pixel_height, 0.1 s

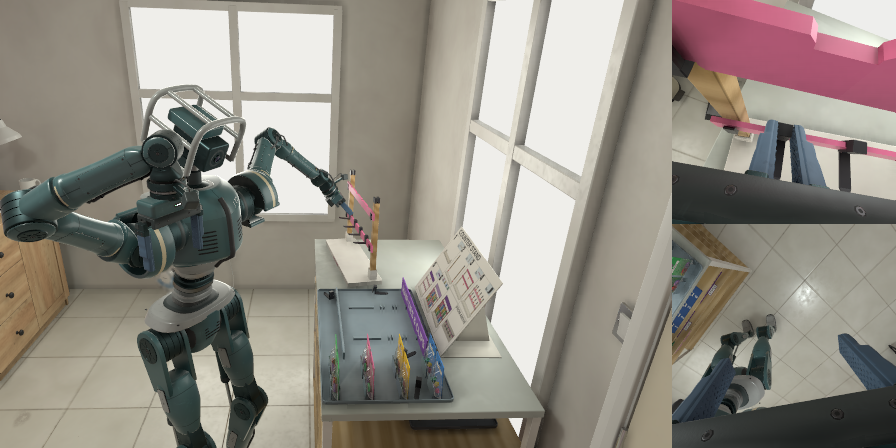R -304 424 844, 0 100 -1, -52 0 -85, 110. L 84 746 1939, 64 76 15, 22 1 -98, 15. Base. Camera 933, 1 38 92, 100 -3 0

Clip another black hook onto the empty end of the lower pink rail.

L348211184500500500485
